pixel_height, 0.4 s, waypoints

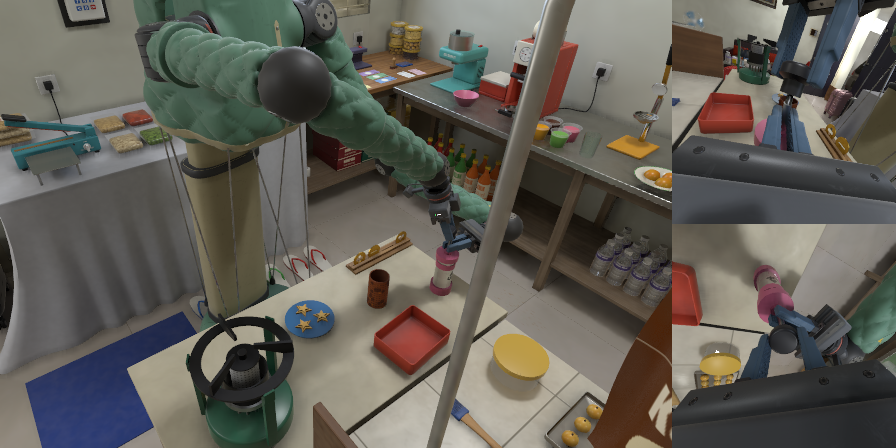R 325 738 997, 38 92 4, 27 -15 95, 36. L 333 795 998, -90 3 -43, -43 0 90, 9. Camera 956, 1 59 81, 100 -2 0

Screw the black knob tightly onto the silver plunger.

R451229217491478525490 L448245161500500500491
